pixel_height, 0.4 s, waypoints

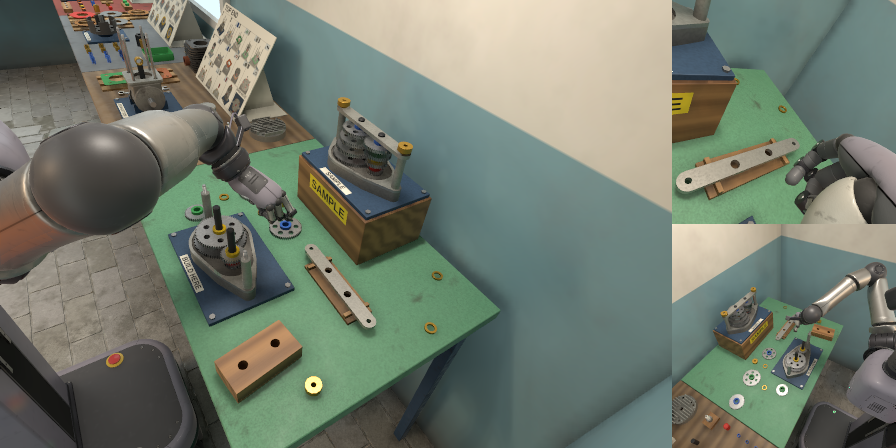R -70 468 538, 11 96 25, 86 3 -50, 23, tips 14 15 90, 13 64 92, 5 37 63, -9 34 56. Base. Camera 636, 7 67 74, 99 -10 0

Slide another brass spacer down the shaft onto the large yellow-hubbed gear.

R354264114503496497501t500500500i500500500m500500499r500500500 B500500500
